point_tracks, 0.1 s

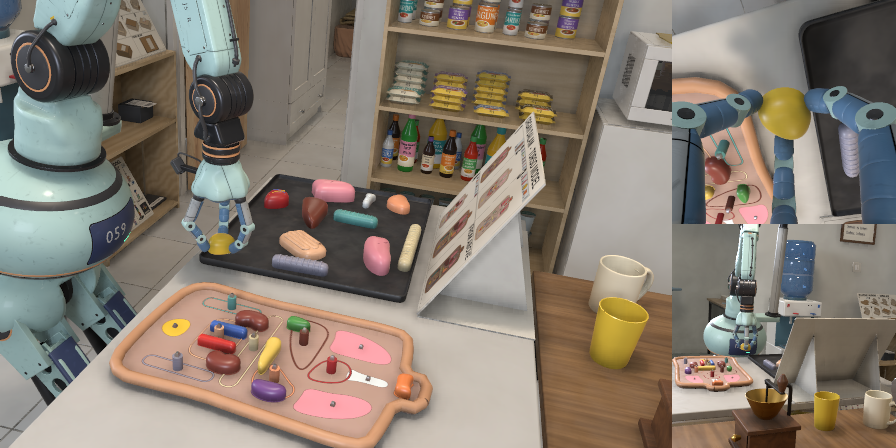R -196 28 1088, -9 89 45, 85 -17 51, 38, tips 0 -28 146, 24 13 147, -23 13 146. Base. Camera 582, 8 -90 -43
0: (220.2, 174.6, 1.034)
1: (203.7, 242.8, 1.073)
2: (235.7, 236.4, 1.103)
3: (0.000, -0.028, 0.146)
4: (0.024, 0.013, 0.147)
5: (-0.023, 0.013, 0.146)
base: (0.000, 0.000, 0.000)

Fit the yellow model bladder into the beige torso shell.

0: (206.1, 190.2, 0.976)
1: (195.3, 262.9, 1.013)
2: (216.5, 254.2, 1.044)
3: (0.000, -0.023, 0.145)
4: (0.015, 0.008, 0.143)
5: (-0.017, 0.010, 0.144)
